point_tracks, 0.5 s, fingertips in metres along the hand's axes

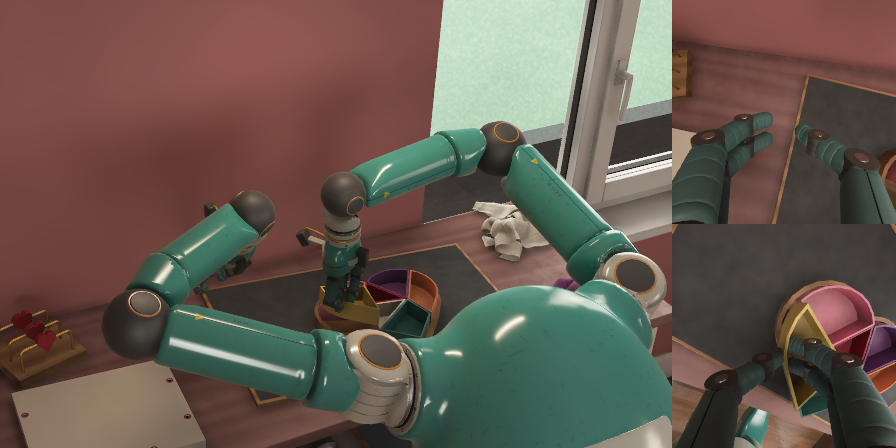R 8 134 1913, -2 77 64, 43 -57 70, 0, tips 0 -7 144, 12 8 146, -12 8 146. L -208 91 1888, -35 45 82, 83 -26 49, 22, tips 0 20 145, 12 -19 146, -12 -19 146. Base. Camera 1211, 5 -85 -52
0: (341.0, 248.3, 1.836)
1: (337.1, 304.8, 1.906)
2: (342.1, 297.6, 1.920)
3 thumb: (0.000, -0.007, 0.144)
4 index: (0.012, 0.008, 0.146)
5 middle: (-0.012, 0.008, 0.146)
10: (230.6, 246.0, 1.790)
11: (222.3, 273.8, 1.898)
12: (200.5, 280.7, 1.878)
13 thumb: (0.000, 0.020, 0.145)
14 index: (0.012, -0.019, 0.146)
15 middle: (-0.012, -0.019, 0.146)
base: (0.000, 0.000, 0.000)

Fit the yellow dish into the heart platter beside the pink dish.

0: (338.7, 257.8, 1.847)
1: (336.3, 313.6, 1.917)
2: (341.3, 306.2, 1.931)
3 thumb: (0.000, 0.015, 0.131)
4 index: (0.012, -0.009, 0.136)
5 middle: (-0.012, -0.011, 0.136)
10: (230.6, 246.0, 1.790)
11: (222.4, 273.8, 1.898)
12: (200.4, 280.7, 1.878)
14 index: (0.012, -0.020, 0.147)
